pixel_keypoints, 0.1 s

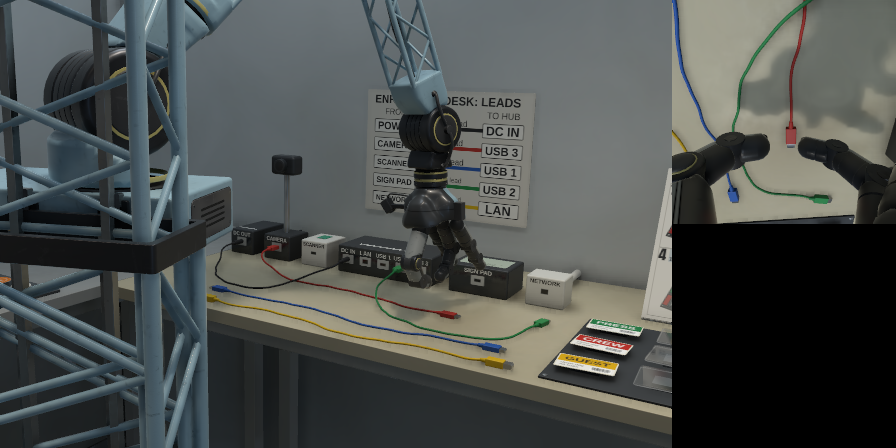R 176 106 1321, 4 98 18, 62 -17 76, 28, tips 0 -27 158, 30 125 157, 0 24 160, -30 124 158. Camera 419, 2 -98 -19

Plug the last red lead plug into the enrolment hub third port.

R596490507591590509603582506t500500500i500500500m500500500r500502499
